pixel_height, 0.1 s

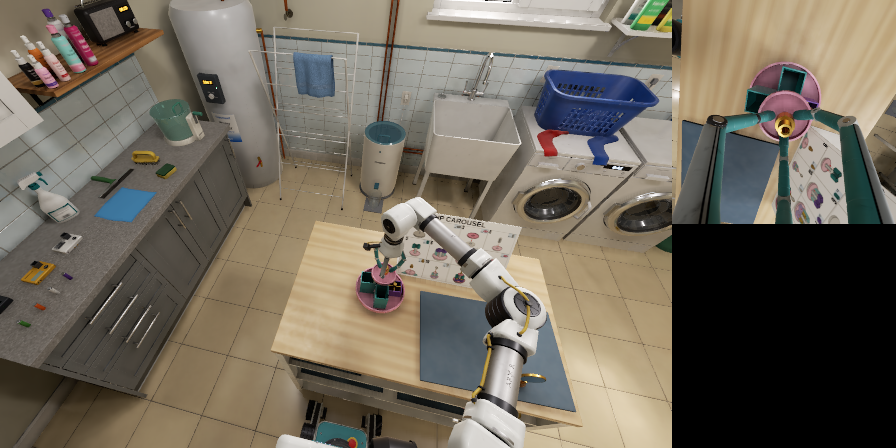R 176 919 517, 0 100 0, 40 0 92, 31, tips 0 -22 199, 19 12 199, -19 11 200. Base. Camera 1111, 0 78 63, 100 0 0

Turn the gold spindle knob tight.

R384270192500493500492t500505500i496498500m504498500
